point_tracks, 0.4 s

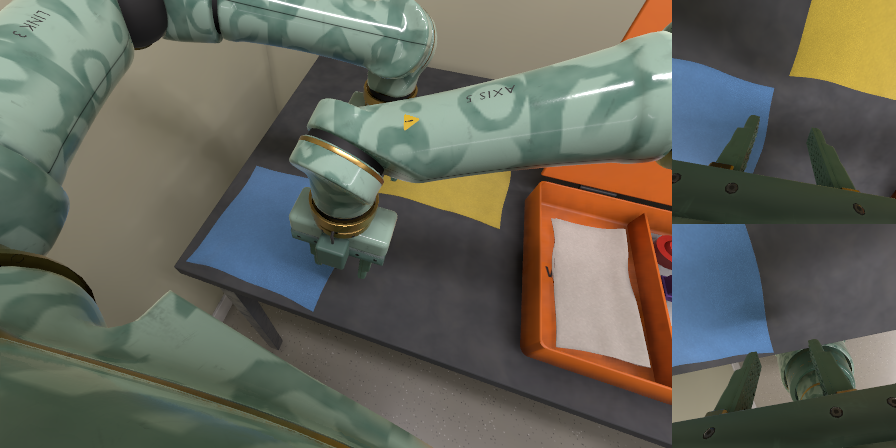R 8 53 437, 0 53 85, 94 28 -18, 52. L 71 -96 533, 0 54 84, 94 29 -18, 52. Base. Head 29 57. Camera 514, 0 -54 -84
0: (342.2, 212.8, 0.335)
1: (316.4, 253.1, 0.443)
2: (365.4, 268.8, 0.430)
10: (386.5, 106.6, 0.432)
11: (397.1, 172.3, 0.527)
12: (356.2, 161.5, 0.540)
base: (0.000, 0.000, 0.000)
head: (0.499, 1.000)

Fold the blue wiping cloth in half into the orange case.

0: (342.4, 212.8, 0.335)
1: (316.6, 253.1, 0.443)
2: (365.5, 268.8, 0.431)
10: (386.2, 106.7, 0.432)
11: (396.9, 172.4, 0.526)
12: (356.0, 161.6, 0.539)
base: (-0.027, 0.068, 0.000)
head: (0.498, 1.000)
